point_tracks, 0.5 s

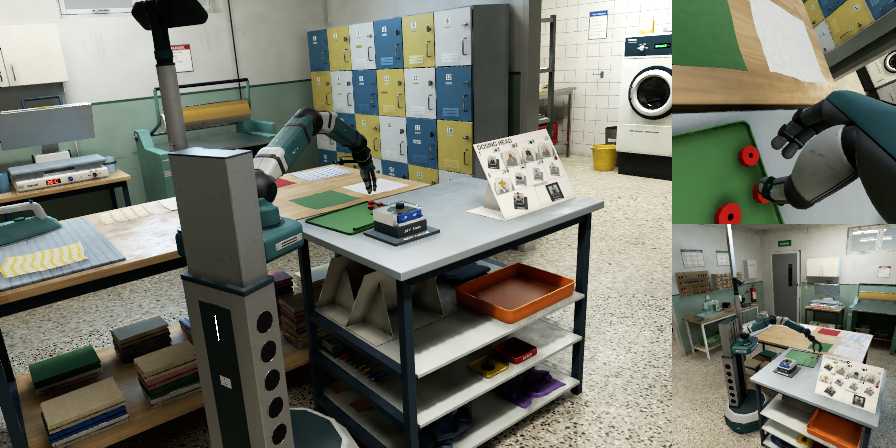R 143 -143 2293, 19 96 21, 33 -26 91, 32, tips 15 24 124, 23 71 126, 6 70 125. Base. Camera 624, -8 -95 -29
0: (364.4, 159.8, 2.268)
1: (368.0, 189.6, 2.270)
2: (371.4, 187.0, 2.317)
3: (0.015, 0.024, 0.124)
4: (0.023, 0.071, 0.126)
5: (0.006, 0.070, 0.125)
base: (0.000, 0.000, 0.000)

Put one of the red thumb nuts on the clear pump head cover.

0: (357.9, 161.2, 2.284)
1: (365.8, 190.0, 2.288)
2: (367.3, 186.9, 2.337)
3: (0.015, 0.023, 0.124)
4: (0.023, 0.070, 0.126)
5: (0.006, 0.071, 0.125)
base: (0.000, 0.000, -0.001)
